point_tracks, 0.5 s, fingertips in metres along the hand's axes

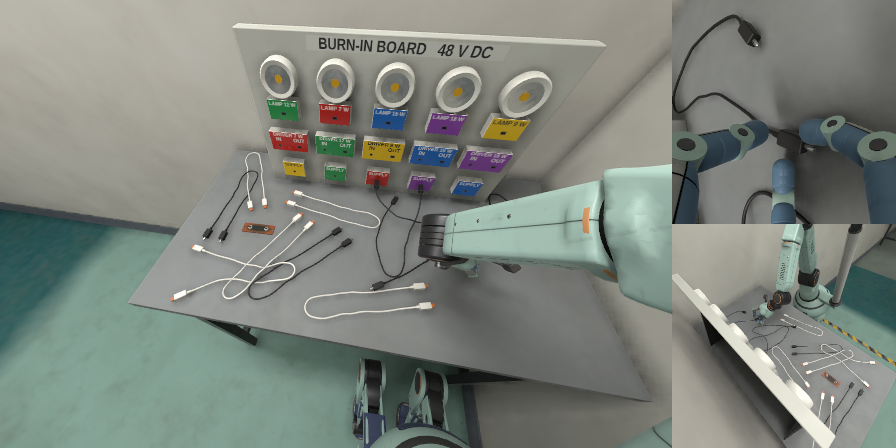R 341 71 562, 65 19 74, -65 64 40, 28, tips 0 -22 146, 20 10 146, -19 11 146. Base. Head 10 54. Camera 1323, 0 -59 -80
0: (459.6, 246.3, 0.473)
1: (479.5, 245.7, 0.552)
2: (462.3, 257.1, 0.572)
3 thumb: (0.000, -0.022, 0.146)
4 index: (0.020, 0.010, 0.146)
5 middle: (-0.019, 0.011, 0.146)
base: (0.000, 0.000, 0.000)
head: (0.172, 0.935)

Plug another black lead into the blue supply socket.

0: (451.1, 246.6, 0.446)
1: (472.8, 246.3, 0.525)
2: (455.9, 257.6, 0.544)
4 index: (0.019, 0.011, 0.146)
